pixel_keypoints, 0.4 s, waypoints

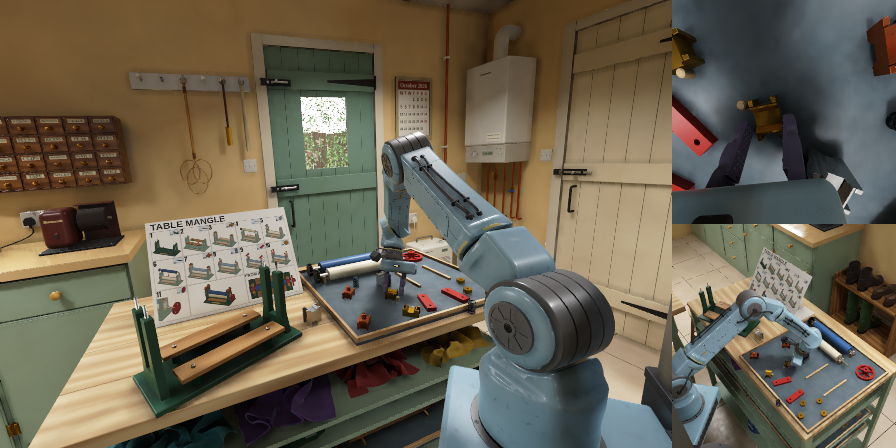R 157 196 951, -15 97 -19, -89 -5 46, 36. Base. Camera 1291, -6 -98 -21

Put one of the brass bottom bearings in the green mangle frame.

R556538499560598500543594500 B500500500
